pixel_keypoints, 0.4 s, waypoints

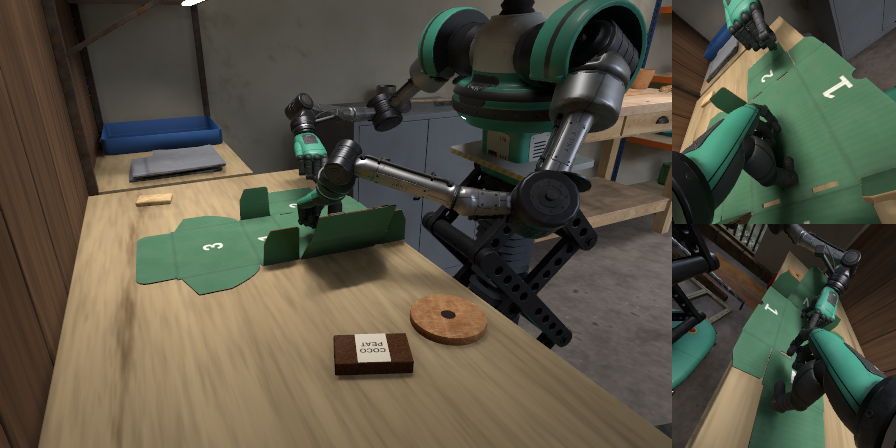R -43 -96 1125, 5 96 28, 30 25 -92, 28, tips 16 17 107, 16 77 108, 6 44 74, -10 40 66, -21 39 60. L -21 30 934, 0 92 40, 45 36 -82, 27, tips 16 -18 107, 16 -76 107, 6 -43 74, -10 -40 66, -21 -39 60. Base. Camera 1241, -1 -92 -40

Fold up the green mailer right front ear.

R493392532493457531498463532t500500500i500501501m500500500r500500499l501500499 L489448504495535501485520507t498504500i498493503m500500500l501500499 B500500500
